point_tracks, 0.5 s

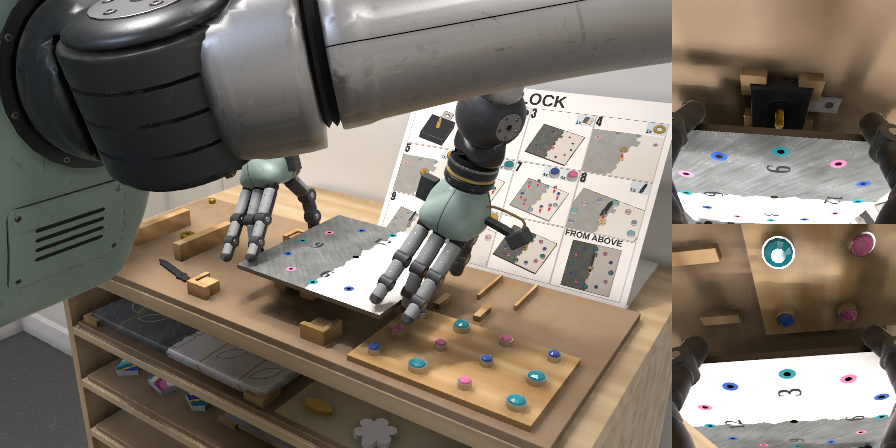R 126 74 875, -19 84 50, -61 30 -73, 106, tips 0 -63 145, 23 101 131, 0 61 147, -23 102 130. L -71 21 1013, 22 95 22, 59 -31 75, 106, tips 0 62 144, 23 -103 129, 0 -61 146, -23 -101 131. Base. Camera 465, -1 -93 -36
0: (460.2, 200.5, 0.815)
1: (457.1, 264.1, 0.922)
2: (407.1, 299.7, 0.829)
3: (0.000, -0.063, 0.145)
4: (0.023, 0.101, 0.131)
5: (0.000, 0.061, 0.147)
6: (-0.023, 0.102, 0.130)
10: (267.7, 158.6, 0.987)
11: (313.0, 224.3, 1.060)
12: (258.5, 251.6, 0.966)
13: (0.000, 0.062, 0.144)
14: (0.023, -0.103, 0.129)
15: (0.000, -0.061, 0.146)
16: (-0.023, -0.101, 0.131)
base: (0.000, 0.000, 0.000)

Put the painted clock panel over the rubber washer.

0: (405.9, 188.9, 0.856)
1: (407.8, 250.9, 0.962)
2: (356.6, 283.0, 0.872)
3: (0.000, -0.062, 0.144)
4: (0.023, 0.103, 0.129)
5: (0.000, 0.060, 0.147)
6: (-0.023, 0.103, 0.129)
10: (233.7, 151.4, 1.025)
11: (280.1, 215.4, 1.098)
12: (223.8, 240.8, 1.004)
13: (0.000, 0.063, 0.145)
15: (0.000, -0.061, 0.147)
16: (-0.023, -0.104, 0.128)
